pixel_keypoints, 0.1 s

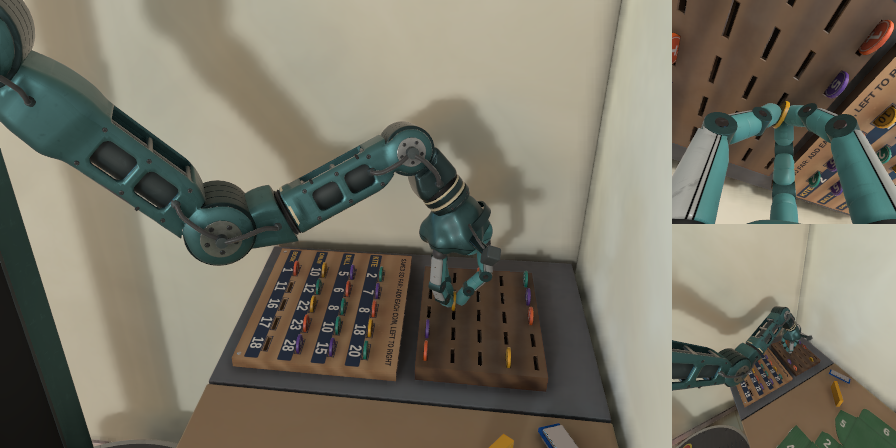R 171 104 963, 4 87 49, -98 -5 17, 2, tips 0 -12 153, 7 4 152, -7 4 152. Base. Camera 628, -4 -87 -49

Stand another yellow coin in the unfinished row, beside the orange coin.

R606479498611587497593586498t500518490i483489488m516490488 B500500500
